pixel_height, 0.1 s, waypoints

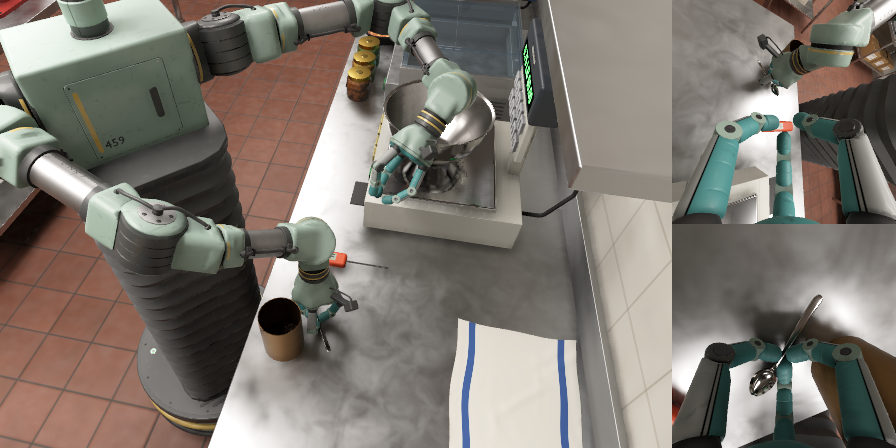R -42 906 509, 1 99 -15, -92 -5 -39, 7, tips 0 -12 133, 9 6 133, -9 6 133. L 88 679 668, -57 65 -50, -63 -74 -25, 18, tips 0 20 145, 13 -8 144, -13 -8 144. Camera 912, 0 76 65, 100 0 0

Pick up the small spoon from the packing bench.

R316320007500500500493t500503498i496497497m503497497 L380193233500500500510t500501501i506497503m494497503
